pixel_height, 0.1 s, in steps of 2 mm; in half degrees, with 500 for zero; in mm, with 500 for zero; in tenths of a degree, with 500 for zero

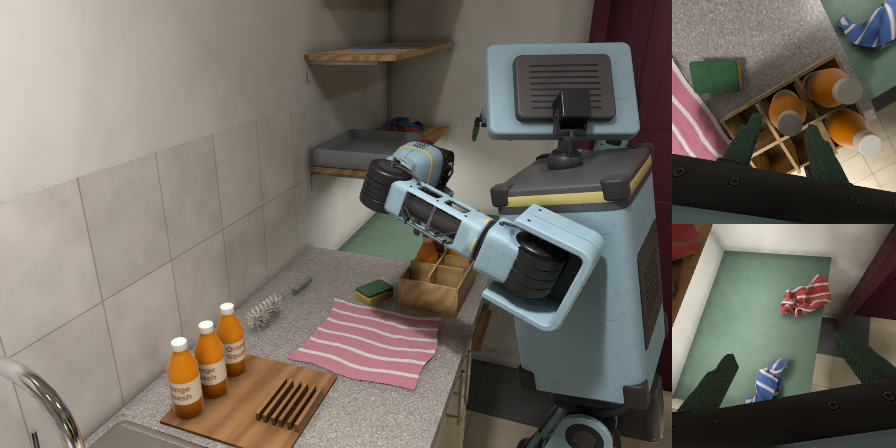R 514 375 1747, 1 79 61, 100 0 -2, 110. L 241 553 1376, -7 99 16, 93 1 37, 49. Base. Camera 1659, -1 36 93, 100 2 0

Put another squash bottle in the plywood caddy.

R492136642500500500500 L420223566500500500500 B500500500
